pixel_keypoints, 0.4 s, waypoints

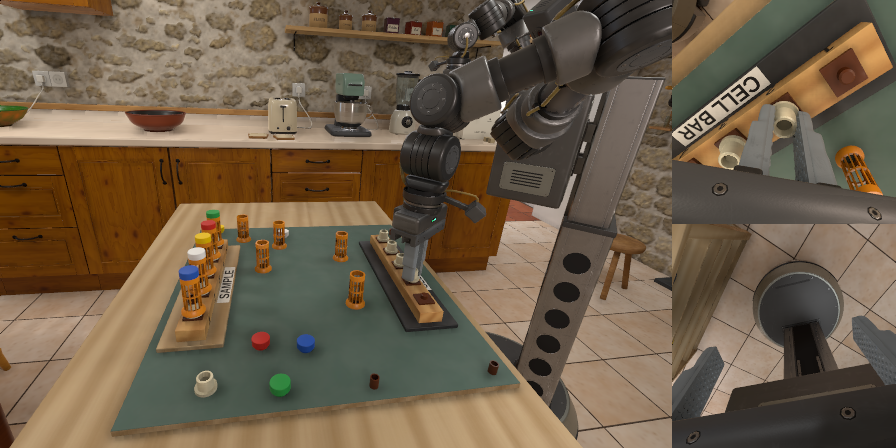R 359 -352 1097, -5 92 38, 58 -29 76, 110. L 138 84 631, -5 92 38, -64 26 -72, 17. Base. Camera 1222, 5 -92 -38

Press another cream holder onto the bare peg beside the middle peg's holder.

R619270499605333499619331499 L582488510571583520577577500 B500500500
